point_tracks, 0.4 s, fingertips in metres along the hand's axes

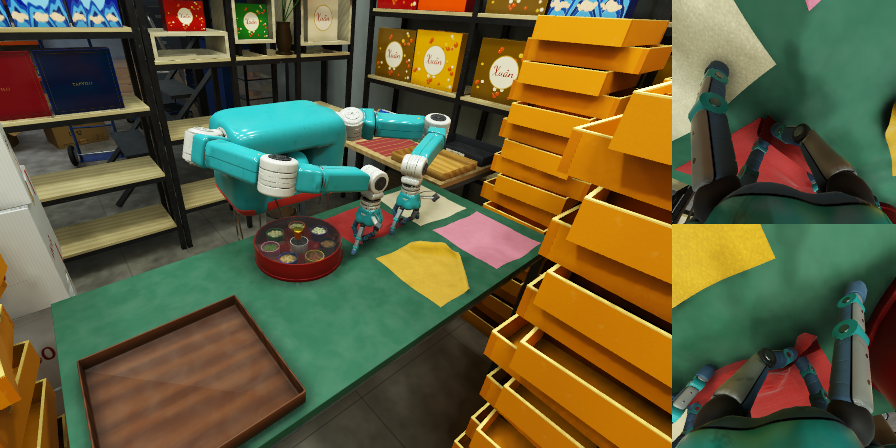R 98 54 1140, -4 86 52, -83 -31 46, 0, tips 0 11 116, 80 0 120, 0 23 121, -79 0 121. L 238 0 1238, -4 85 53, 72 39 -58, 0, tips 0 -11 117, 76 0 122, 0 -24 121, -75 0 122. Base. Camera 648, 4 -85 -52
0: (369.0, 206.8, 1.078)
1: (368.4, 241.0, 1.135)
2: (363.0, 238.9, 1.145)
3 thumb: (0.000, 0.011, 0.116)
4 index: (0.080, 0.000, 0.120)
5 middle: (0.000, 0.023, 0.121)
6 ring: (-0.079, 0.000, 0.121)
10: (409.0, 192.1, 1.174)
11: (406.3, 224.3, 1.232)
12: (401.6, 222.0, 1.243)
13 thumb: (0.000, -0.011, 0.117)
14 index: (0.076, 0.000, 0.122)
15 middle: (0.000, -0.024, 0.121)
16 ring: (-0.075, 0.000, 0.122)
base: (0.000, 0.000, 0.000)

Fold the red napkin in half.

0: (368.6, 201.6, 1.072)
1: (368.1, 236.2, 1.129)
2: (362.6, 234.1, 1.138)
3 thumb: (0.000, 0.025, 0.103)
4 index: (0.084, 0.000, 0.117)
5 middle: (0.000, -0.006, 0.103)
10: (408.8, 187.8, 1.169)
11: (406.2, 220.4, 1.227)
12: (401.3, 218.1, 1.238)
13 thumb: (0.000, -0.026, 0.103)
15 middle: (0.000, 0.006, 0.103)
16 ring: (-0.076, 0.000, 0.122)
